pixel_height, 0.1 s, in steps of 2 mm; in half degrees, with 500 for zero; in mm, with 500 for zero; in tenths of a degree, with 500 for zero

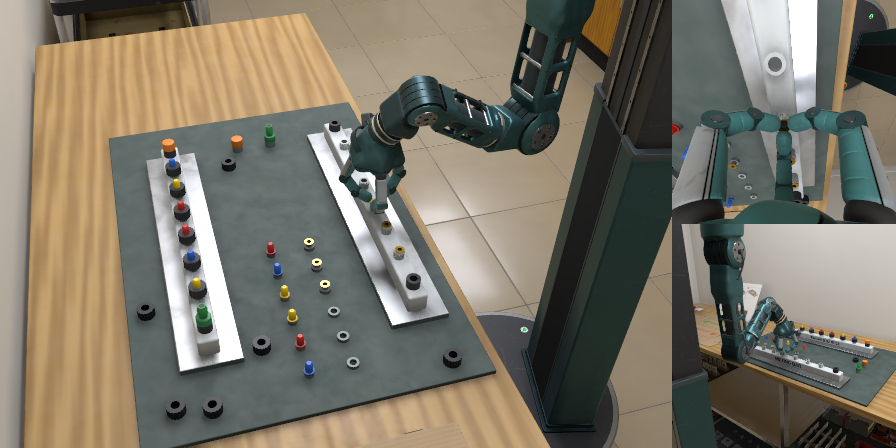R 72 875 1060, 0 100 0, 93 0 -36, 11, tips 0 -13 136, 12 7 137, -12 7 137. Base. Camera 1804, 0 66 75, 100 0 0

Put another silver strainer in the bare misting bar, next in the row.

R374202465500501500489t500504497i494497496m505497497 B500500500
